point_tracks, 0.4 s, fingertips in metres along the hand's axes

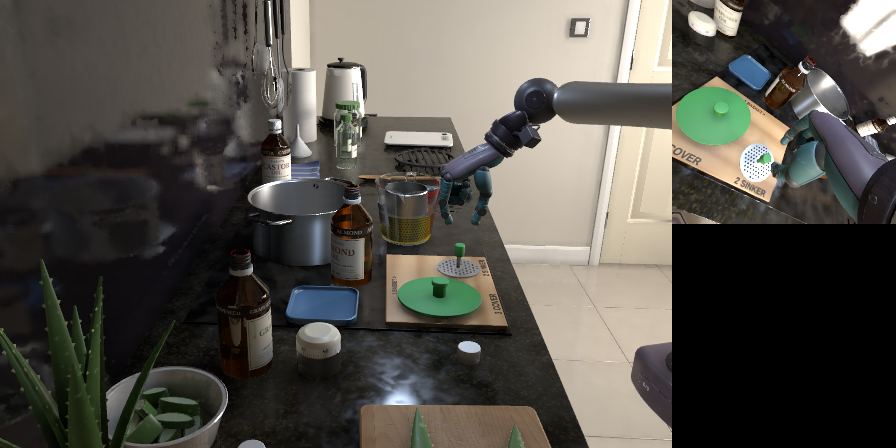R 225 -12 1150, 1 93 37, -100 -2 8, 18, tips 15 24 124, 15 70 126, 6 44 75, -10 40 66, -21 39 59. Base. Camera 520, 0 -93 -37
0: (465.6, 151.5, 1.106)
1: (471.7, 216.8, 1.148)
2: (450.2, 216.3, 1.151)
3 thumb: (0.015, 0.024, 0.124)
4 index: (0.015, 0.070, 0.126)
5 middle: (0.006, 0.044, 0.075)
6 ring: (-0.010, 0.040, 0.066)
7 little: (-0.021, 0.039, 0.059)
base: (0.000, 0.000, 0.000)

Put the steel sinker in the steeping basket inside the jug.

0: (464.9, 166.6, 1.116)
1: (471.0, 230.9, 1.158)
2: (449.6, 230.3, 1.161)
4 index: (0.015, 0.069, 0.126)
5 middle: (0.006, 0.044, 0.074)
